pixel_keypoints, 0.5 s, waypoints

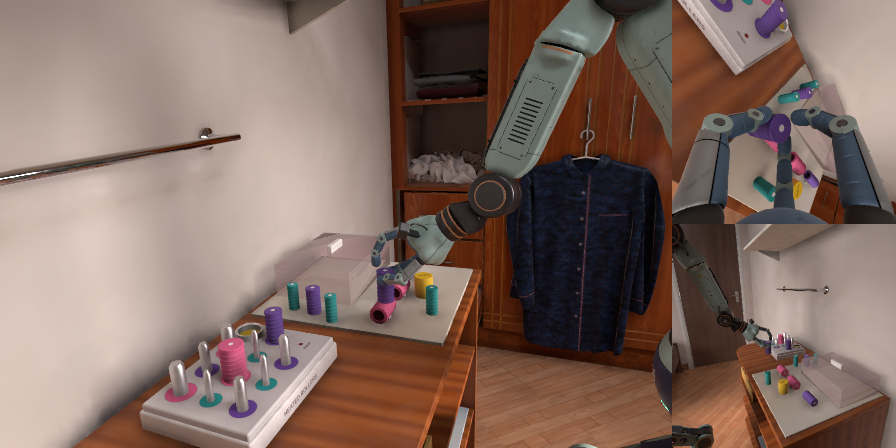R 90 87 880, -68 54 49, 6 -64 77, 29, tips 0 -24 146, 15 9 144, -22 13 146. Base. Camera 486, -7 -96 -27

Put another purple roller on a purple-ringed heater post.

R500534364450602375453580367t500504499i500500500m504494498
